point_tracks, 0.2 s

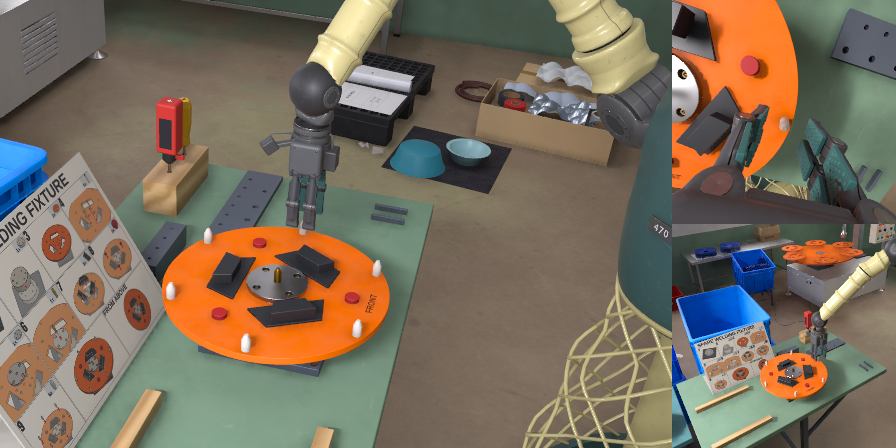R -55 -23 1551, -9 86 50, 21 -48 85, 50. Base. Camera 911, 9 -86 -51
0: (309.3, 149.0, 1.490)
1: (299.4, 219.2, 1.521)
2: (308.9, 200.9, 1.580)
base: (0.000, 0.000, 0.000)

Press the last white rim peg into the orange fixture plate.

0: (315.6, 120.7, 1.461)
1: (305.4, 192.8, 1.492)
2: (314.9, 175.1, 1.552)
